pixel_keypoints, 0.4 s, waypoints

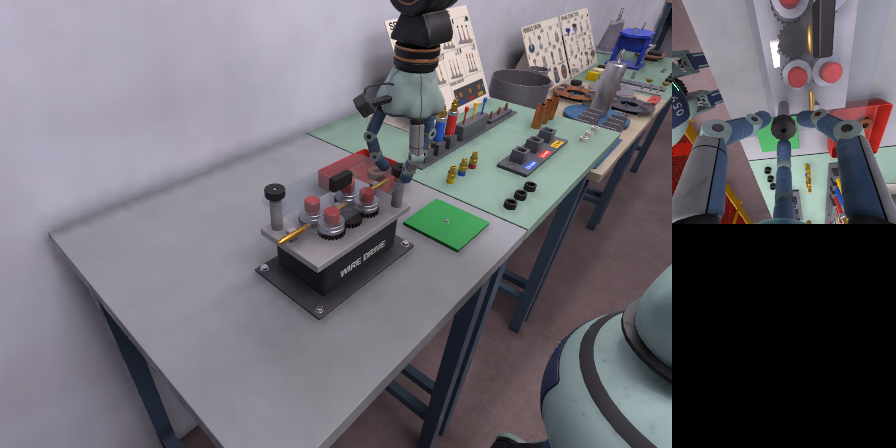R 101 -91 645, -3 80 59, -15 -59 79, 36, tips 0 -26 147, 22 13 147, -22 13 147. Base. Camera 467, 3 -81 -59

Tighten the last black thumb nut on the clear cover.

R574297501582419519546405482t500501500i500500500m500500500 B500500500
